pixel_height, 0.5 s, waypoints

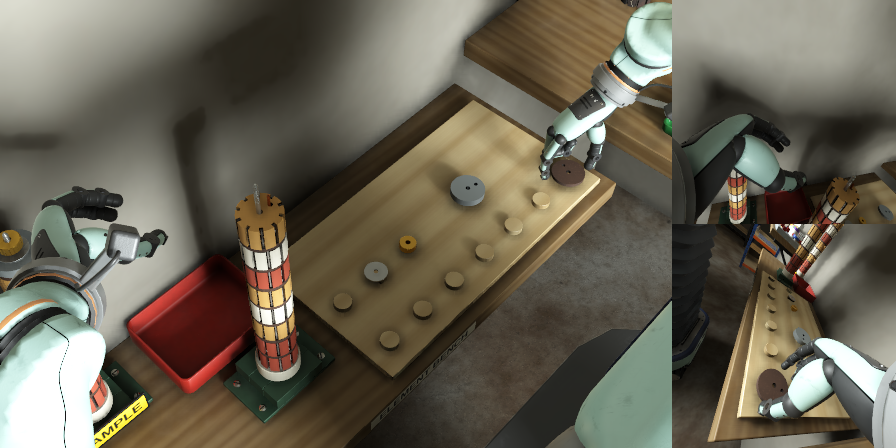R 298 917 809, 2 99 -10, -96 -1 -27, 34, tips 13 7 105, 13 71 106, 5 37 62. L -174 568 448, 51 58 64, 78 1 -63, 40, tips 13 -13 104, 18 -65 105, 4 -66 105. Base. Camera 949, -1 79 62, 100 2 0

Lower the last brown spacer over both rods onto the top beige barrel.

R565170025500500500488t500510500i500490500m500500500 L130221381500500500501t500501499i500500500m500500500 B500500500
